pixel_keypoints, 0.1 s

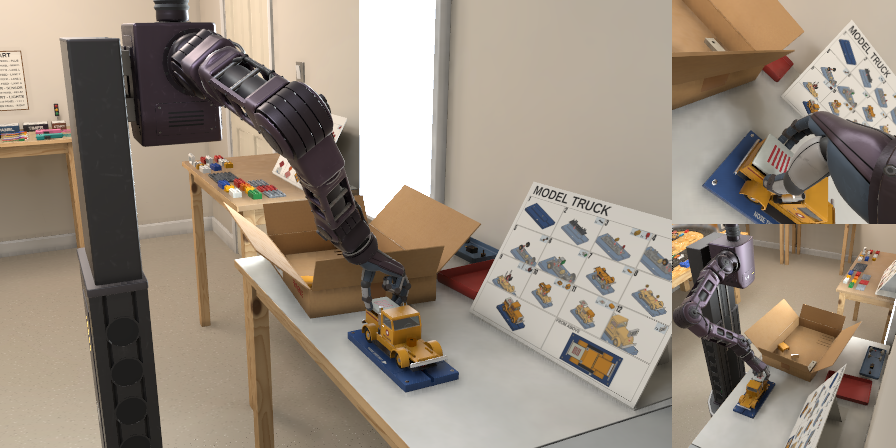R 88 145 1256, 2 96 28, 91 -13 40, 42, tips 13 12 104, 20 66 105, 6 67 106, -9 35 47, -18 35 43. Base. Camera 575, -1 -96 -28

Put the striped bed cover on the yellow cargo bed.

R546523501535618502557611498t501514498i499493499m500492499r500500500l500500500 B500500500
